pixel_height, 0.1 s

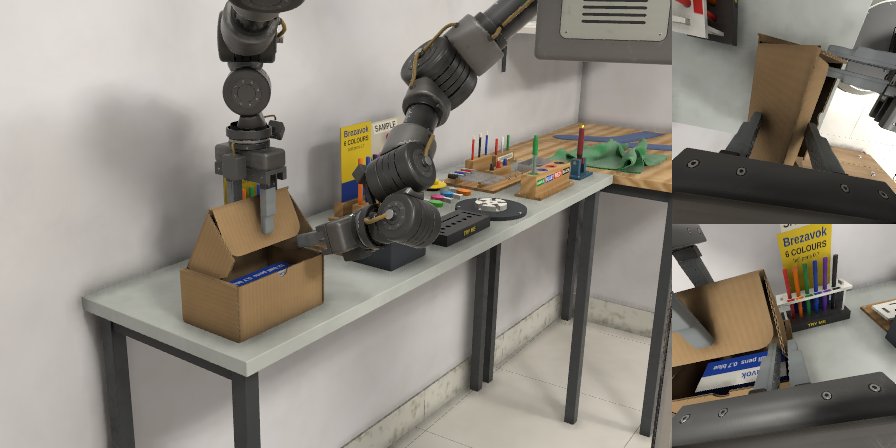R -46 423 1277, -74 32 59, 63 0 78, 11. L -133 382 1239, 0 100 0, 78 0 -62, 56. Base. Camera 537, 0 30 95, 100 0 0

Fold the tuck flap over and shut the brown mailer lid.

R310236117501498498500 L251221154500500500499 B500500500
